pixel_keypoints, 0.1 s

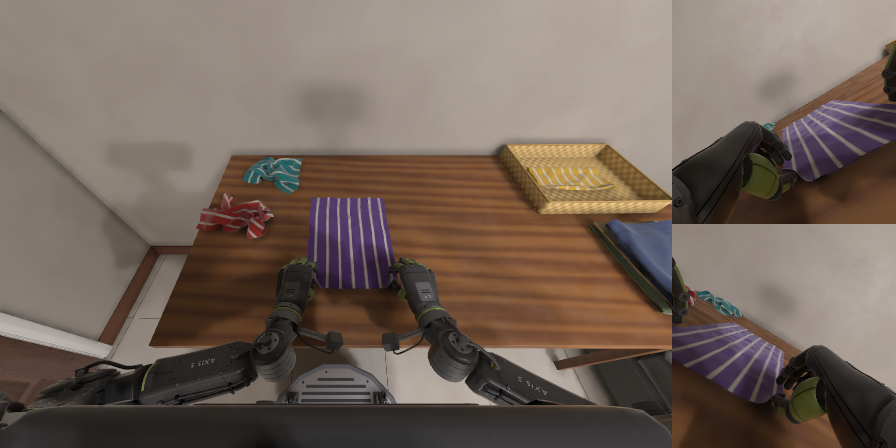R 148 135 610, -17 8 98, -2 -100 8, 16, tips 15 31 125, 21 62 126, 4 63 126, -13 62 122, -27 65 110. L -59 133 610, 17 7 98, -1 100 -7, 16, tips 15 -31 124, 21 -62 125, 4 -63 126, -12 -63 121, -28 -65 109. Base. Head 0 52. Camera 1354, 0 -62 -79

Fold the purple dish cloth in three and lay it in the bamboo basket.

R582590493558591494557565495t500500500i500501499m500501500r500500500l500500500 L460589493476586495476568494t500500500i500499500m500499500r500500501l500500500 E501500
